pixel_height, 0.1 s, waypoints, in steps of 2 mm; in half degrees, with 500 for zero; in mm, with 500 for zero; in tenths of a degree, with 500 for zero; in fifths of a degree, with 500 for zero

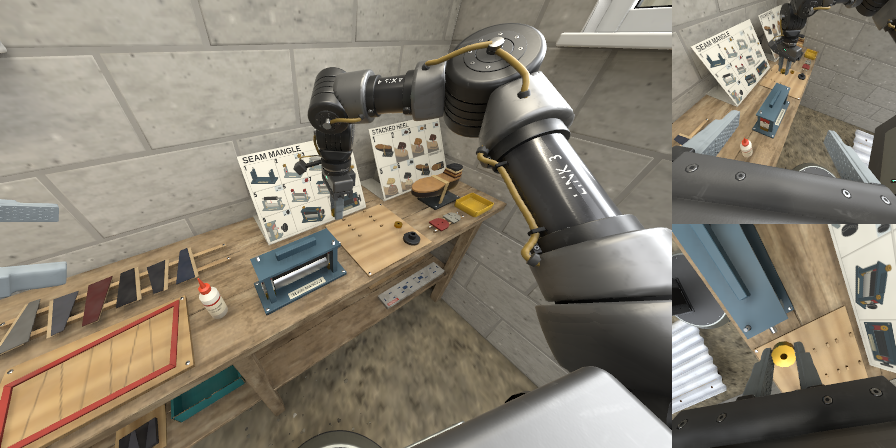R 2 367 489, 1 100 0, -30 0 95, 27. L -297 159 164, 60 51 62, 71 3 -71, 110. Base. Head -17 40. Camera 1377, 0 65 76, 100 0 0

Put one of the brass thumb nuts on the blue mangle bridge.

R299219510499448500473 L042239609500501500500 B500500500 E499501
